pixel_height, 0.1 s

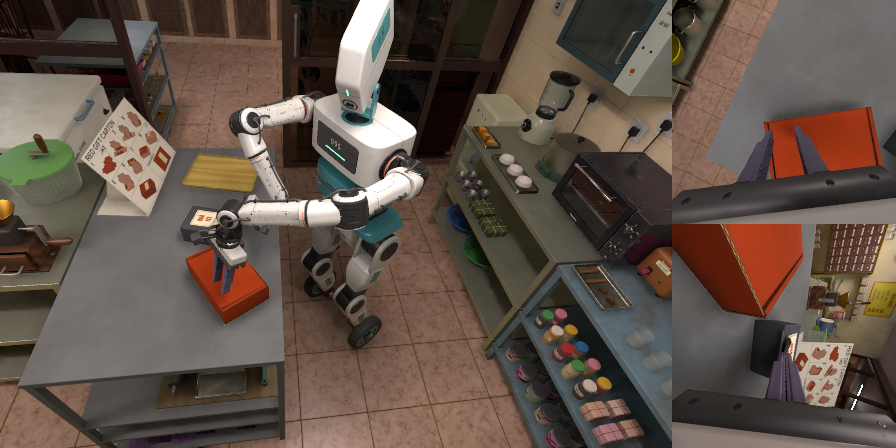R -321 983 951, -91 40 12, -40 -92 5, 0. L -249 933 638, -19 97 -15, -64 0 77, 40. Base. Camera 1073, 7 71 70, 100 -9 0

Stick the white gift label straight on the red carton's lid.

R221213112500500499500 L221283141 B500500500
